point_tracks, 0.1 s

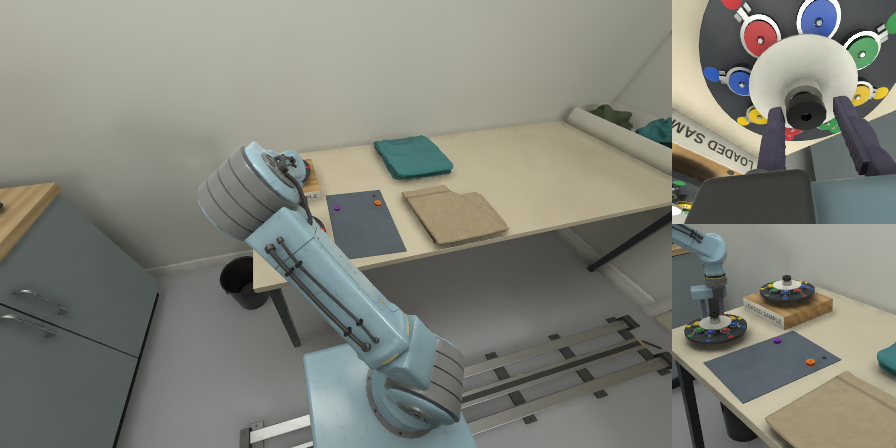R -130 -14 758, 0 67 74, -21 73 -66, 41. Camera 639, 0 -67 -74
0: (289.5, 190.0, 0.669)
1: (297.6, 212.2, 0.778)
2: (291.7, 225.6, 0.738)

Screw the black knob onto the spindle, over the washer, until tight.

0: (286.4, 190.1, 0.669)
1: (290.4, 212.4, 0.777)
2: (293.7, 225.6, 0.738)
